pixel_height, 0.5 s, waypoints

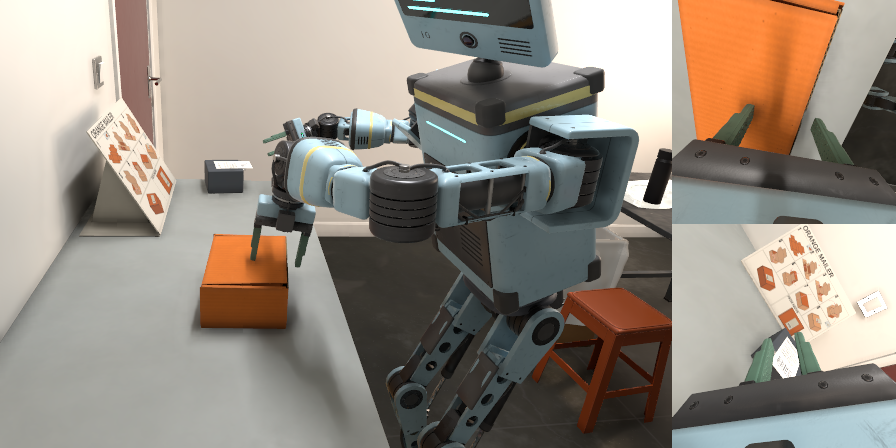R -169 442 1606, -84 26 -47, -41 -88 25, 30. L -80 494 969, -14 99 -2, 98 14 11, 80. Base. Camera 594, 3 39 92, 100 -8 0

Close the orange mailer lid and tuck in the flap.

R268142139528480514500 L275250114500500500499 B500500500
